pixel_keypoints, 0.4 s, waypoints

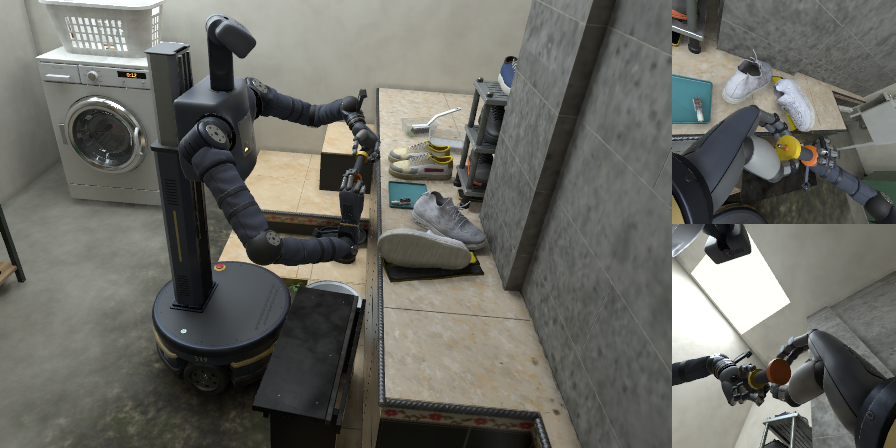R 58 -142 1550, 31 -76 57, -18 -63 -75, 36, tips 14 20 124, 25 71 126, 6 70 125, -10 41 58, -21 40 54. L 87 -218 1609, -31 77 -56, -90 -43 -10, 33, tips 16 -20 125, 24 -69 125, 7 -68 125, -10 -43 56, -22 -42 51. Base. Camera 1564, 6 -85 -53

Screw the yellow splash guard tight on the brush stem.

R506474500516437497520425503t504532490i498483495m499485494r500501498l500502498 L536361500520399507531399494t503466490i498515495m499517493r500501500l501500500 B500500500
